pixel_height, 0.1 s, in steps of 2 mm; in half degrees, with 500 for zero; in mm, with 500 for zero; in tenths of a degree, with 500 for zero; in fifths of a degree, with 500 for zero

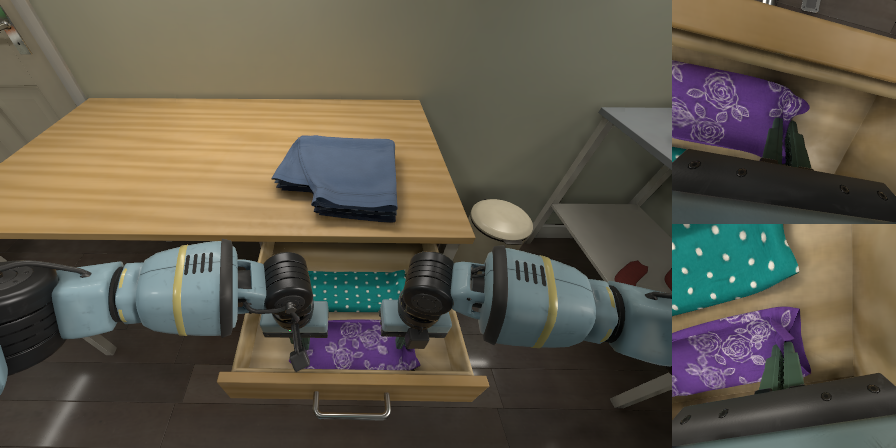R 131 588 250, -3 100 1, 100 3 -1, 3. L -67 592 251, 3 100 0, -100 3 2, 6. Base. Head 0 46. Camera 1284, 0 72 70, 100 0 0

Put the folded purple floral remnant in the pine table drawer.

R407340349500501498520 L296341346500499502540 B500500500
